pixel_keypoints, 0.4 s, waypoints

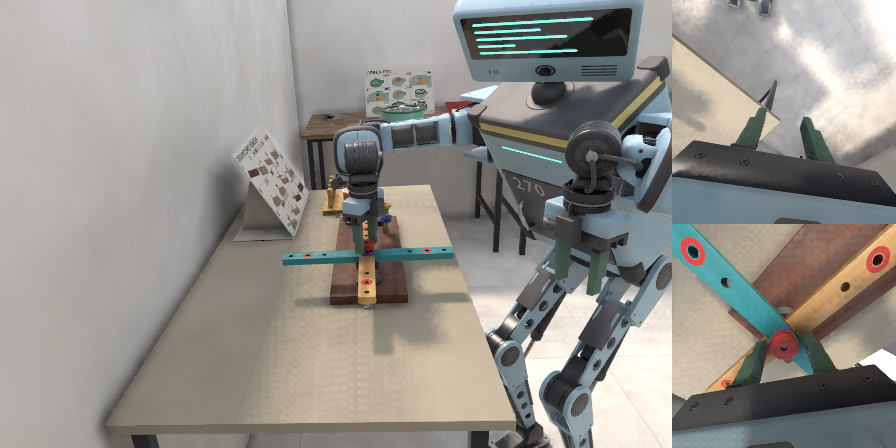R 71 45 1167, 8 92 39, 54 -36 76, 52. L 378 86 782, 7 92 38, 45 31 -84, 48. Base. Camera 617, -7 -92 -38

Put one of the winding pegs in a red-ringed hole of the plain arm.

R525439496520521497535503497 L748473499758594500721568500 B500500500
